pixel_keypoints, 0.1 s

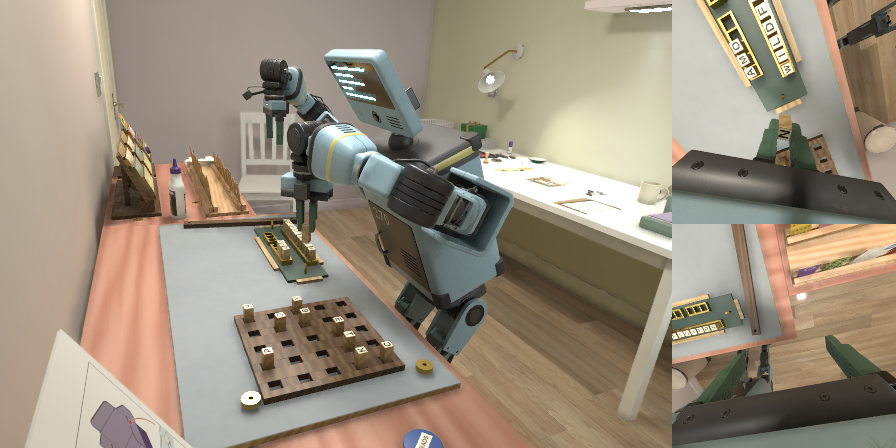R -202 -283 1471, -4 94 35, -39 -34 86, 110. L -69 5 1056, -4 94 35, 96 13 -24, 16. Base. Camera 1509, 4 -94 -35

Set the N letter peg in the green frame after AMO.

R438314500443375500433365500 L461420533465492535457491529 B500500500
